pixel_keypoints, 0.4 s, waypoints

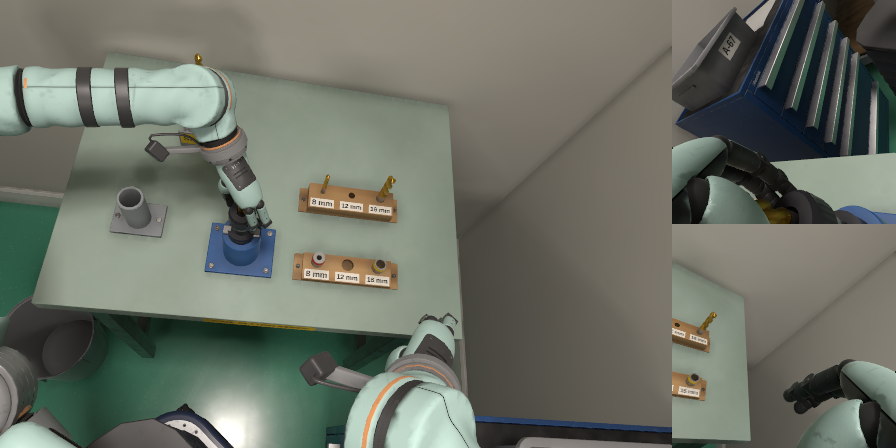R 72 144 529, -18 40 90, 65 -63 41, 81, tips 13 -10 103, 18 89 104, 3 90 105. L -146 -17 763, -18 39 90, -69 -70 16, 36, tips 14 -15 104, 18 -64 105, 4 -64 105. Base. Camera 875, 18 -40 -90

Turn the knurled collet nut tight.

R607666498536752498591648498 L406426500385475488426487511t499504500i500496500m500496500
